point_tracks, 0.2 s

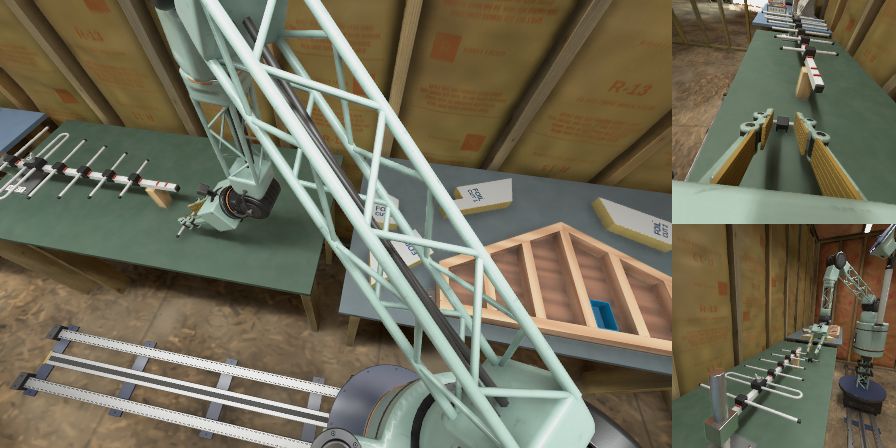R -451 -30 884, -79 11 61, 29 -80 52, 42. Base. Camera 799, 0 -55 -84
0: (210.3, 208.0, 0.811)
1: (184.7, 221.5, 0.868)
2: (195.6, 205.8, 0.900)
base: (0.000, 0.000, 0.000)

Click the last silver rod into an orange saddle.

0: (210.1, 209.0, 0.815)
1: (184.8, 222.4, 0.872)
2: (195.8, 206.8, 0.905)
